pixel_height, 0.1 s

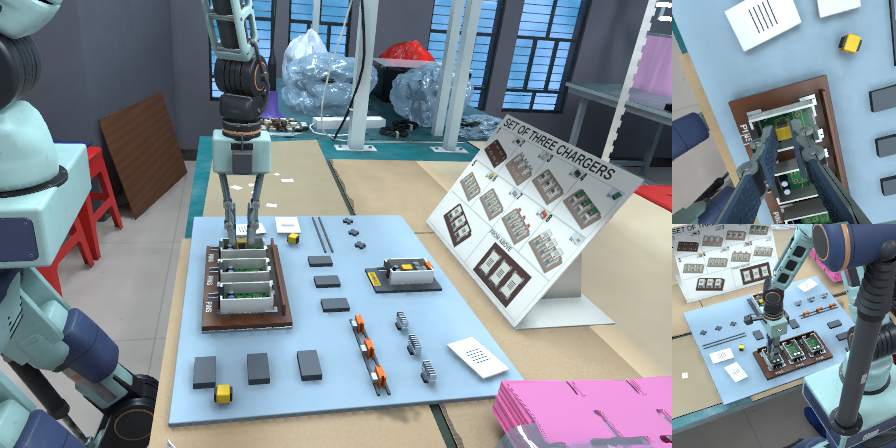R -140 415 851, 0 100 0, 98 0 19, 18. Base. Camera 489, 3 41 91, 100 -8 0

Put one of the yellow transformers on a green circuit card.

R241232072500500500494 B500500500
